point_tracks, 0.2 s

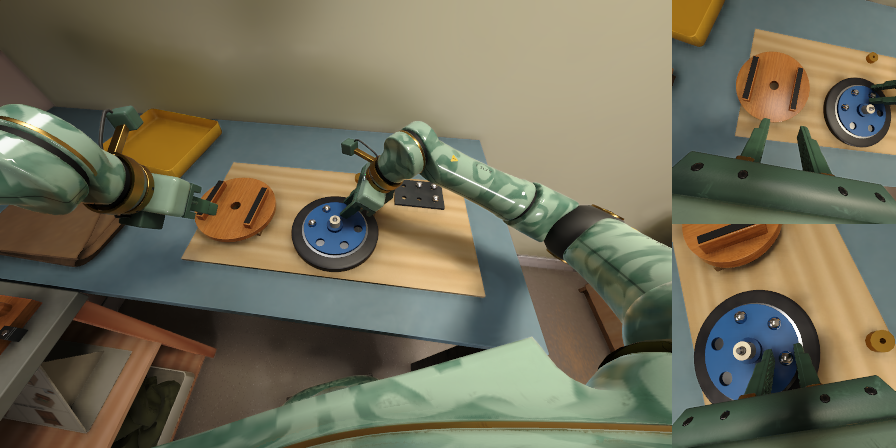R 28 -39 571, -47 40 79, 25 -80 55, 28. L -237 -30 416, 10 11 99, 98 17 -12, 39. Camera 500, 0 -57 -82
0: (377.9, 178.6, 0.476)
1: (344.4, 214.2, 0.557)
2: (349.1, 198.7, 0.584)
10: (130.9, 187.9, 0.298)
11: (212.1, 208.1, 0.413)
12: (180.5, 202.7, 0.420)

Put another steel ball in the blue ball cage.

10: (131.0, 187.9, 0.298)
11: (212.1, 208.1, 0.413)
12: (180.5, 202.7, 0.420)
